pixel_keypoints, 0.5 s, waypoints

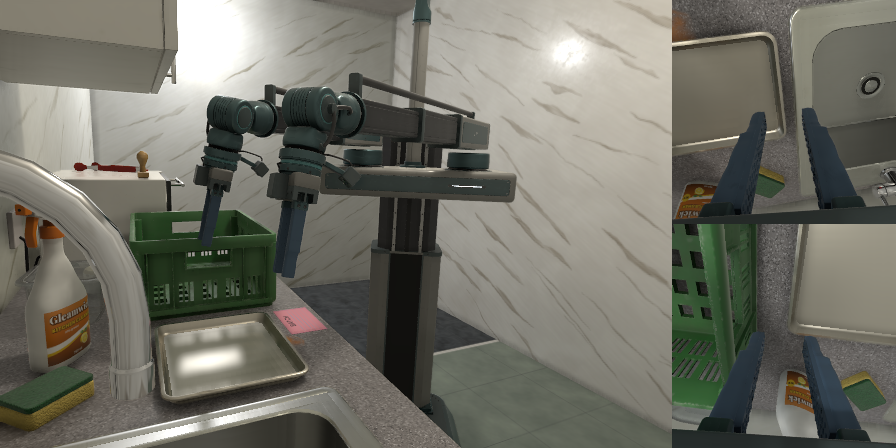R -253 25 824, -24 96 14, 42 23 -88, 35. L -77 64 629, -16 99 -2, 42 6 -90, 32. Camera 359, 3 -98 -17

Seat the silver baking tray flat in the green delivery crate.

R383526527 L459567534
